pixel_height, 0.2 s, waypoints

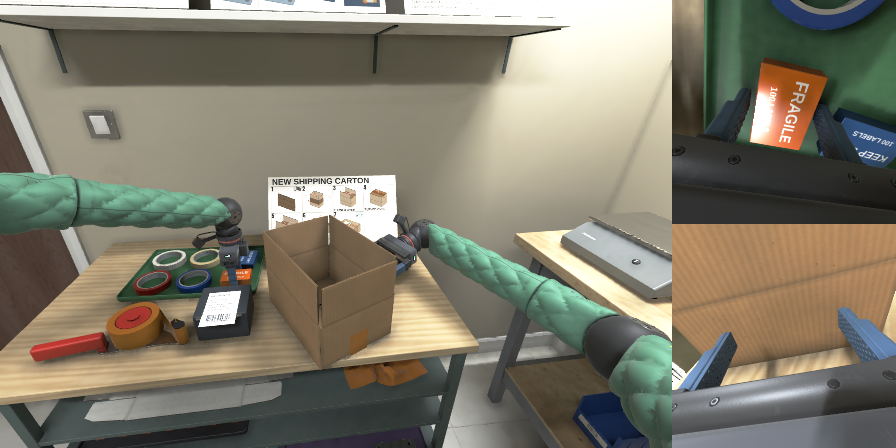R 95 475 701, -81 20 -55, -56 0 83, 108. L -302 553 768, 0 100 0, -14 0 99, 67. Base. Camera 572, 0 44 90, 100 0 0

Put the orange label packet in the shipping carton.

R370266098 L235275019500500500484 B500500500
